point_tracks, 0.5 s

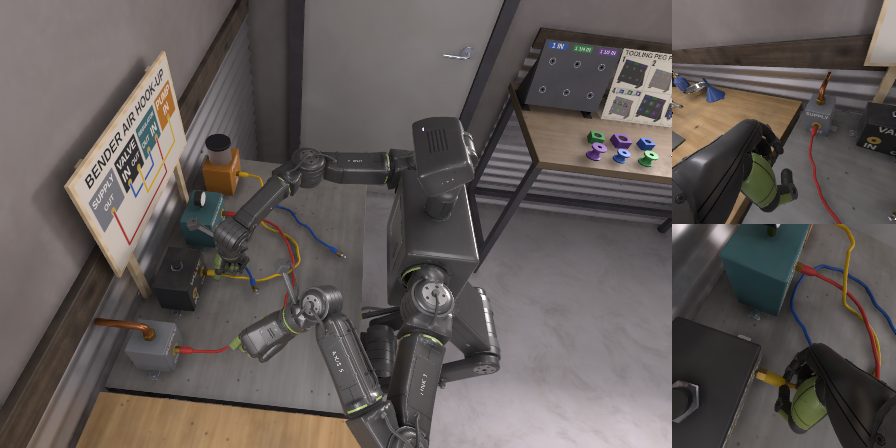R -323 150 1134, -40 84 36, 15 -33 93, 0, tips 17 39 105, 19 56 107, 6 45 63, -10 43 56, -22 42 51. L -186 243 897, -37 31 88, 76 -45 47, 12, tips 17 -27 107, 17 -66 108, 6 -44 74, -10 -40 66, -22 -39 60. Base. Camera 1911, 9 -64 -76
0: (231.5, 241.5, 1.091)
1: (216.6, 279.1, 1.125)
2: (219.6, 275.9, 1.144)
3: (0.017, 0.039, 0.105)
4: (0.019, 0.056, 0.107)
5: (0.006, 0.045, 0.063)
6: (-0.010, 0.043, 0.056)
7: (-0.022, 0.042, 0.051)
10: (261.1, 330.0, 0.792)
11: (256.0, 330.0, 0.905)
12: (243.2, 338.5, 0.890)
13: (0.017, -0.027, 0.107)
14: (0.017, -0.066, 0.108)
15: (0.006, -0.044, 0.074)
16: (-0.010, -0.040, 0.066)
17: (-0.022, -0.039, 0.060)
base: (0.000, 0.000, 0.000)

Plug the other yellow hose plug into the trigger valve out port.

0: (225.9, 239.7, 1.092)
1: (210.7, 277.2, 1.126)
2: (213.8, 273.9, 1.145)
3: (0.022, 0.062, 0.087)
4: (0.024, 0.033, 0.090)
6: (-0.010, 0.042, 0.056)
7: (-0.021, 0.041, 0.051)
10: (260.0, 330.1, 0.792)
11: (255.2, 330.1, 0.906)
12: (242.4, 338.7, 0.890)
14: (0.017, -0.066, 0.107)
16: (-0.010, -0.040, 0.065)
17: (-0.021, -0.039, 0.059)
